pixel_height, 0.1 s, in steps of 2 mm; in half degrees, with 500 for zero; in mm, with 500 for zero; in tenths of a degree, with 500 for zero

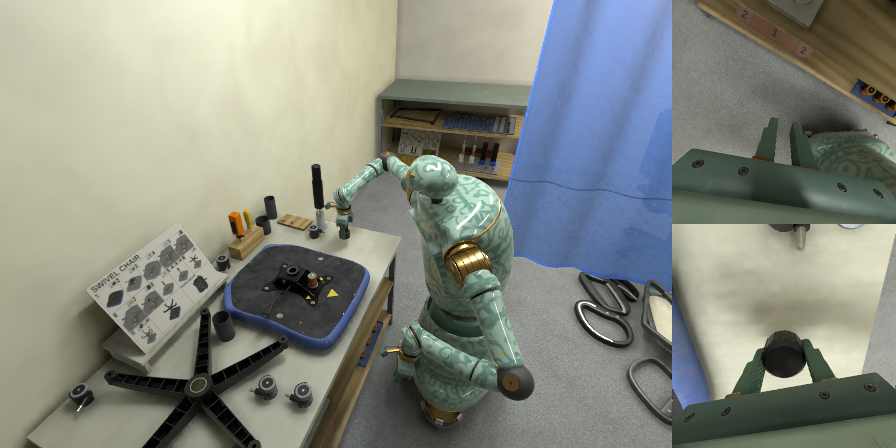R -10 1036 1422, -1 100 0, 25 1 97, 49. L 152 1144 732, -22 98 -1, 13 4 99, 18. Base. Camera 1745, -3 57 82, 100 5 0

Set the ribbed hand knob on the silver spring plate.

R341233357500482500490 L396376300 B500500500
